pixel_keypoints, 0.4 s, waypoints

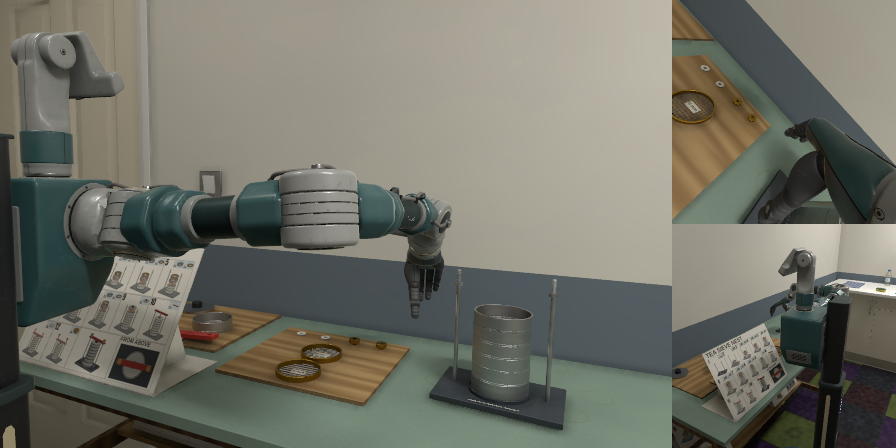R 163 166 962, -1 99 11, 17 -11 98, 96, tips 15 -17 121, 21 106 124, 4 111 123, -13 111 119, -28 109 99. Base. Camera 416, 2 -100 -10

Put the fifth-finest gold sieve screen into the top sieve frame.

R515556572517648575510623567t500500500i500504498m500500500 B500500500
